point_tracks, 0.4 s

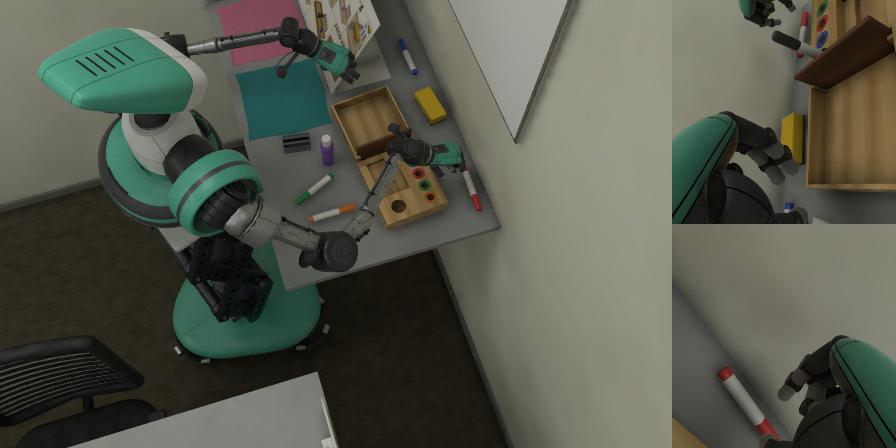R 312 -145 1863, 32 54 77, 86 -51 0, 19, tips 15 23 124, 15 71 125, 6 44 74, -10 40 66, -22 39 60. L 28 -422 1943, 39 9 92, -79 -48 38, 27, tips 15 -26 124, 24 -68 126, 6 -67 125, -10 -40 66, -21 -39 60. Base. Camera 1761, -4 -40 -92
0: (441.0, 141.7, 1.770)
1: (443.9, 173.4, 1.863)
2: (456.3, 166.1, 1.863)
3: (0.015, 0.023, 0.124)
4: (0.015, 0.071, 0.125)
5: (0.006, 0.044, 0.074)
6: (-0.010, 0.040, 0.066)
7: (-0.022, 0.039, 0.060)
10: (328.1, 60.7, 1.833)
11: (338.3, 70.6, 1.952)
12: (351.4, 77.2, 1.934)
13: (0.015, -0.026, 0.124)
14: (0.024, -0.068, 0.126)
15: (0.006, -0.067, 0.125)
16: (-0.010, -0.040, 0.066)
17: (-0.021, -0.039, 0.060)
base: (0.000, 0.000, 0.000)

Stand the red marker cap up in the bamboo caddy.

0: (473.4, 176.8, 1.752)
1: (464.8, 194.3, 1.866)
2: (478.5, 189.6, 1.864)
4: (0.015, 0.070, 0.125)
6: (-0.010, 0.041, 0.066)
7: (-0.021, 0.039, 0.059)
10: (328.0, 60.8, 1.833)
11: (338.3, 70.6, 1.952)
12: (351.3, 77.2, 1.934)
14: (0.024, -0.067, 0.126)
17: (-0.021, -0.039, 0.059)
